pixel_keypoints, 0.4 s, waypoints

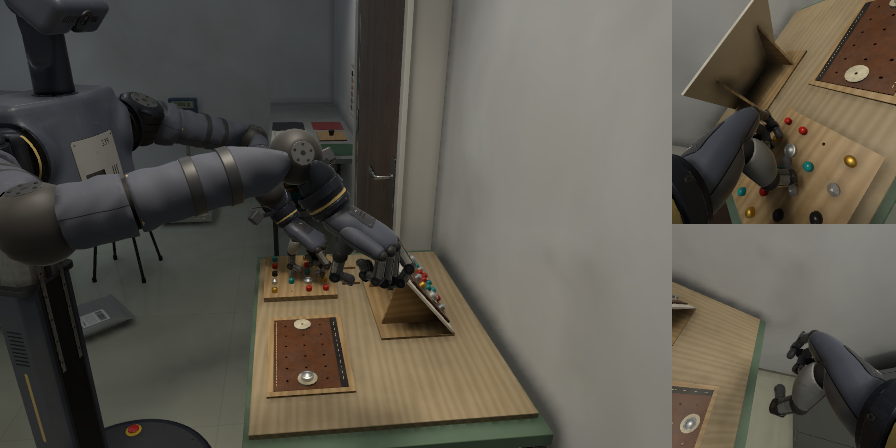R 50 95 733, -1 92 39, 98 9 -18, 28, tips 16 17 107, 16 77 108, 6 43 74, -10 40 66, -21 39 59. L -66 123 1211, -1 92 39, -93 -14 33, 18, tips 17 -24 106, 17 -70 108, 7 -44 74, -10 -40 66, -22 -39 59. Base. Camera 625, 1 -92 -39

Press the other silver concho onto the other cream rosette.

R536482500516593500551599499t500500499i500500500m500500500r500500500l500500499 L471511504467577503478580505t499500501i499501500m500500500r500500500l500500500 B500500500
